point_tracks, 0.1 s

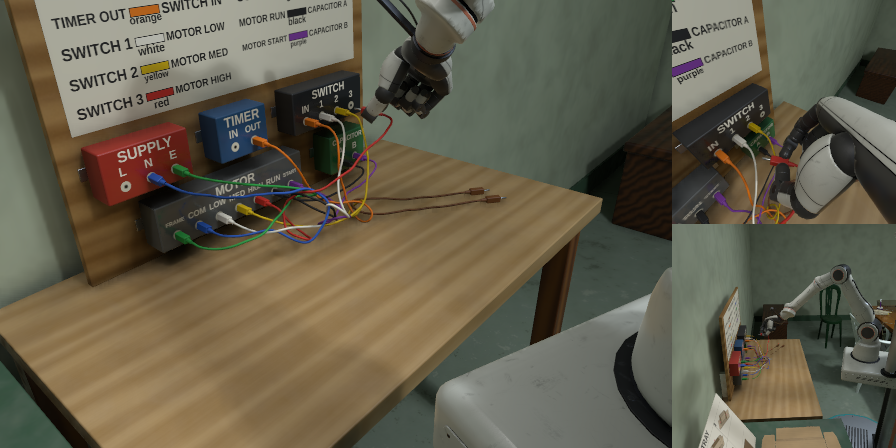R 64 -190 1002, -51 66 56, 40 -39 83, 0, tips 24 49 154, 27 75 157, 9 64 89, -15 61 80, -31 59 72. Base. Camera 497, -4 -88 -48
0: (410.0, 61.3, 0.935)
1: (368.9, 117.8, 0.994)
2: (372.8, 115.1, 1.010)
3: (0.024, 0.049, 0.154)
4: (0.027, 0.075, 0.157)
5: (0.009, 0.064, 0.089)
6: (-0.015, 0.061, 0.080)
7: (-0.031, 0.059, 0.072)
base: (0.000, 0.000, 0.000)

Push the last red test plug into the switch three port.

0: (411.0, 54.1, 0.957)
1: (370.1, 108.7, 1.018)
2: (375.1, 107.0, 1.034)
3: (0.027, 0.070, 0.144)
4: (0.031, 0.054, 0.143)
5: (0.009, 0.063, 0.090)
6: (-0.015, 0.061, 0.079)
7: (-0.030, 0.058, 0.073)
